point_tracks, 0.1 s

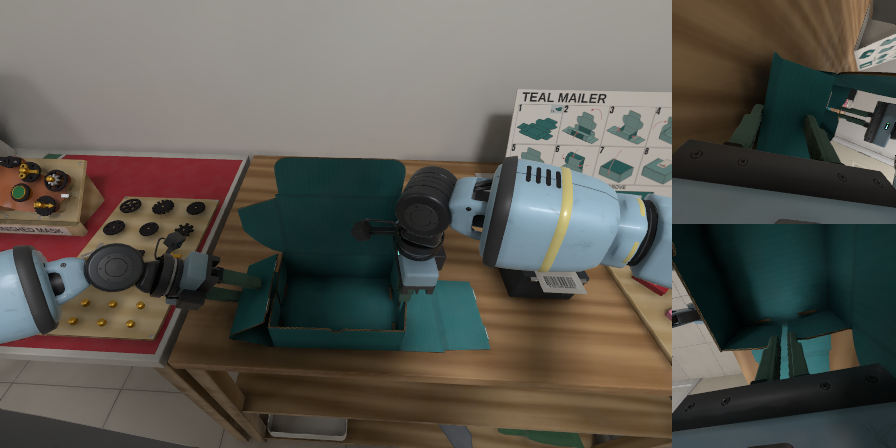R 121 118 552, 0 71 70, 1 -70 71, 11. L -168 123 579, 77 28 57, 63 -52 -58, 54. Base. Head 9 46. Camera 1356, 0 -69 -72
0: (415.0, 244.6, 0.467)
1: (404.1, 296.7, 0.541)
2: (401.6, 282.0, 0.563)
10: (176.8, 277.2, 0.510)
11: (254.5, 280.9, 0.557)
12: (236.3, 296.7, 0.600)
base: (0.000, 0.000, 0.000)
head: (0.157, 0.805)

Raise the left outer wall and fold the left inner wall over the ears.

0: (413.7, 249.8, 0.476)
1: (403.2, 301.6, 0.548)
2: (400.5, 285.6, 0.572)
10: (190.7, 266.5, 0.489)
11: (266.7, 277.3, 0.549)
12: (241.9, 291.2, 0.586)
